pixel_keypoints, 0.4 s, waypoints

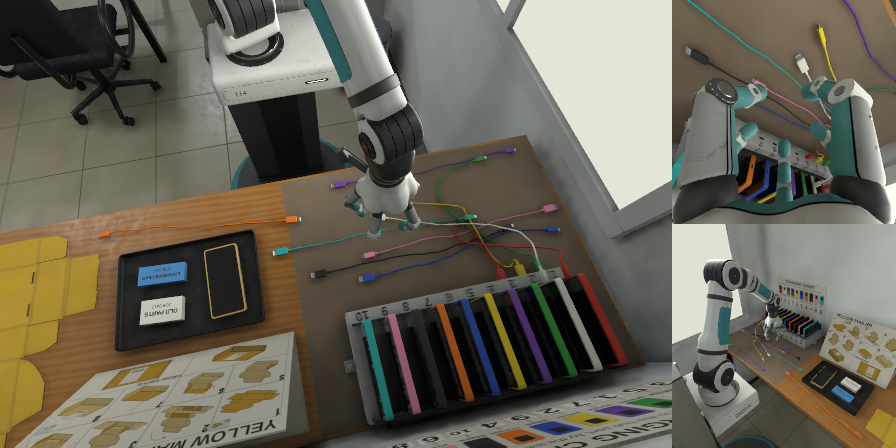R 98 -23 694, 10 40 91, 99 3 -12, 73, tips 0 -45 147, 43 -14 146, 26 36 147, -26 36 146, -43 -14 146. Base. Camera 1599, -2 -39 -92

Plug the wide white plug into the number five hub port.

R552435594533496561569459596t500500500i500500500m500500500r500500500l500500500 B500500500
